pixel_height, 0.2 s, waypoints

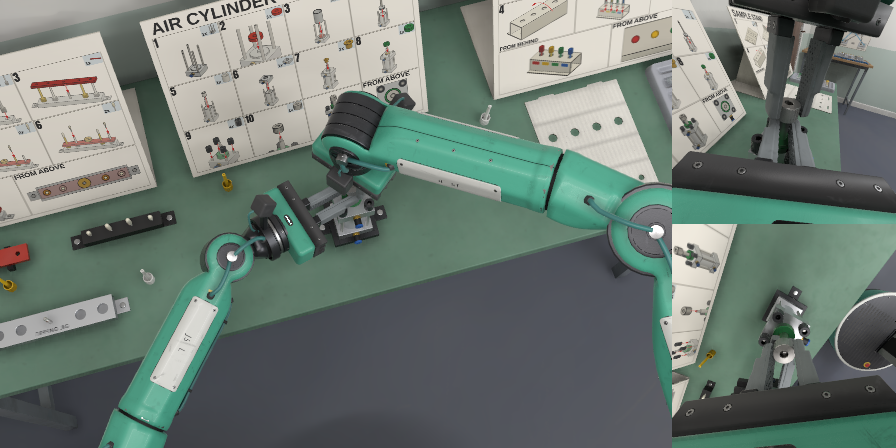R 20 1193 433, 0 100 0, 82 1 -58, 23. L 14 1222 429, 84 14 52, 53 1 -85, 12. Camera 1373, 0 95 30, 100 0 0

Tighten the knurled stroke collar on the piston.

R351184178499560500477 L347192151501499500496
